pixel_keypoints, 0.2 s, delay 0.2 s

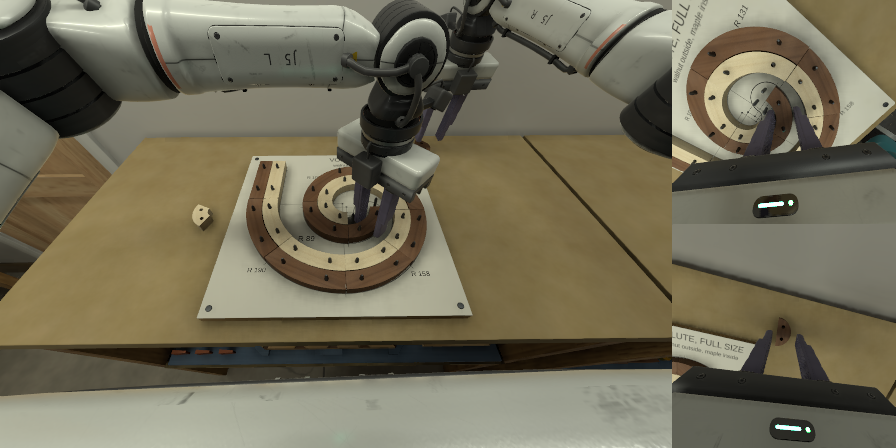R 234 -223 559, -1 52 86, 99 -9 7, 43. L 63 -3 411, 0 60 80, 71 56 -43, 35. Base. Head -2 53. Camera 366, 0 -60 -80

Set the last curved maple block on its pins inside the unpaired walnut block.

R614290500 L545402452548501459521473467 B500500500
